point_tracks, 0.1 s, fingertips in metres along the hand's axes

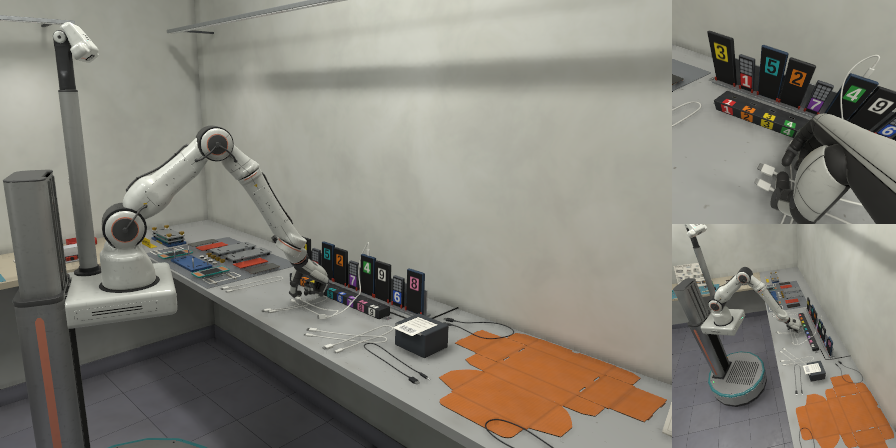R -124 268 2005, -27 87 42, 79 -5 61, 2, tips 24 49 154, 25 84 157, 9 62 105, -14 57 94, -30 55 84. Base. Camera 1538, -1 -97 -24
0: (309.4, 268.4, 1.955)
1: (299.0, 295.9, 1.998)
2: (303.9, 295.1, 2.012)
3 thumb: (0.024, 0.049, 0.154)
4 index: (0.025, 0.084, 0.157)
5 middle: (0.009, 0.062, 0.105)
6 ring: (-0.014, 0.057, 0.094)
7 little: (-0.030, 0.055, 0.084)
base: (0.000, 0.000, 0.000)

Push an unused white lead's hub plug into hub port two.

0: (309.3, 268.8, 1.955)
1: (299.0, 296.3, 1.999)
2: (303.8, 295.4, 2.012)
3 thumb: (0.024, 0.049, 0.155)
7 little: (-0.030, 0.056, 0.084)
